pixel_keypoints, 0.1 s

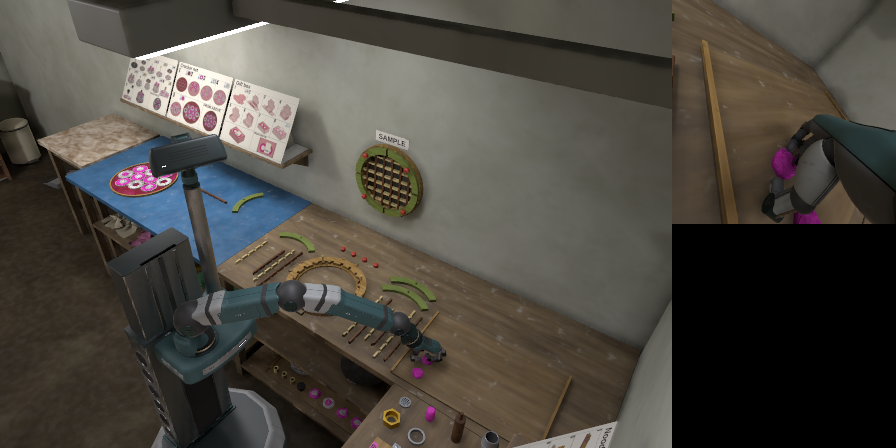R 316 478 1695, 1 81 59, 100 0 -1, 28, tips 16 17 107, 16 76 108, 7 44 74. Base. Camera 1393, -1 -81 -59

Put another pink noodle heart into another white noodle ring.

R593669500584703500595703500t501505500i501495501m500500500 B500500500
